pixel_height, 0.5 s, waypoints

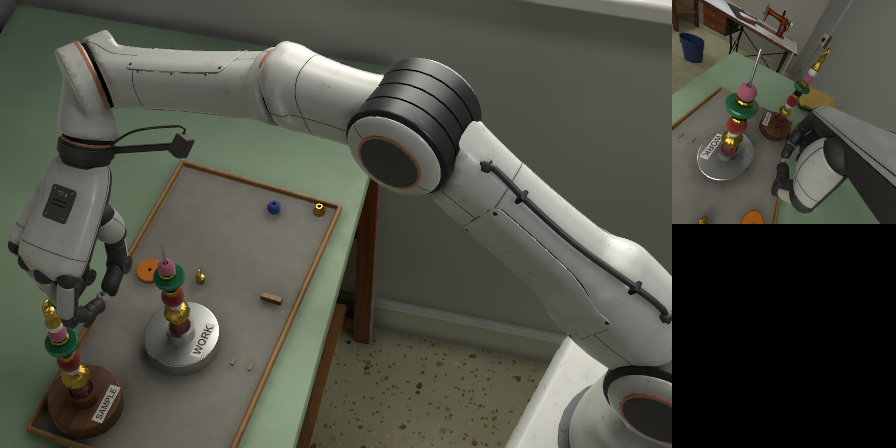R -285 1088 682, 9 99 -5, -46 0 -89, 0, tips 24 50 154, 26 81 157, 9 62 96, -14 58 85, -30 57 77. Base. Camera 1144, 0 80 59, 100 0 0

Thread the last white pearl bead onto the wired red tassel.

R122262155500541499499t501507497i501494497m500502494r499503495l500501496 B500500500
